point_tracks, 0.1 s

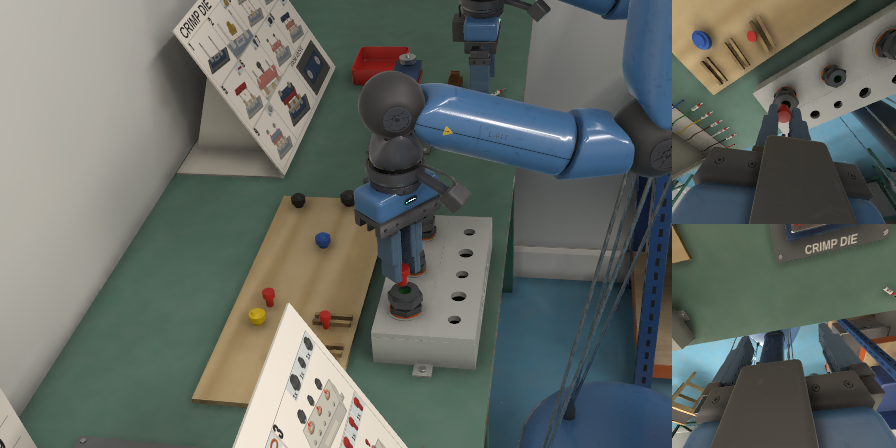R 236 -224 1609, 8 83 55, 21 -56 80, 94. L 81 51 1251, 8 83 55, 79 -39 47, 19. Base. Camera 857, -8 -83 -55
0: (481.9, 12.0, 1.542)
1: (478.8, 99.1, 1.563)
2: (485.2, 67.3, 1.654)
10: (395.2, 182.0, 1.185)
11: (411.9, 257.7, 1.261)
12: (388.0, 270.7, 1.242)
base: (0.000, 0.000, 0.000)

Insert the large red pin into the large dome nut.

0: (481.5, 12.1, 1.542)
1: (478.5, 99.3, 1.563)
2: (484.9, 67.4, 1.654)
10: (398.0, 184.8, 1.189)
11: (408.9, 263.1, 1.260)
12: (396.8, 269.8, 1.250)
